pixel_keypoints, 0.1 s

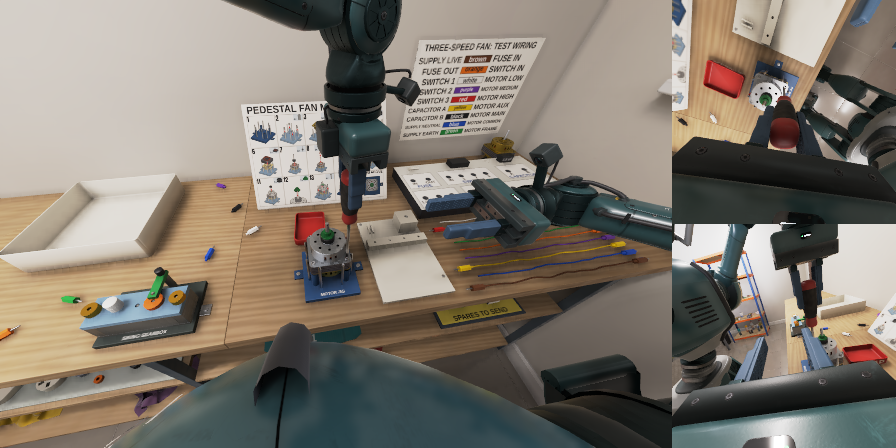R 163 -10 339, -99 12 -12, -16 -70 69, 48. L 23 -47 355, 1 71 71, 31 67 -68, 29. Base. Head -10 45. Camera 473, 0 -71 -71

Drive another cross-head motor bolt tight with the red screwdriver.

R676476501 L518343514515465538513453484 B500500500 E500500
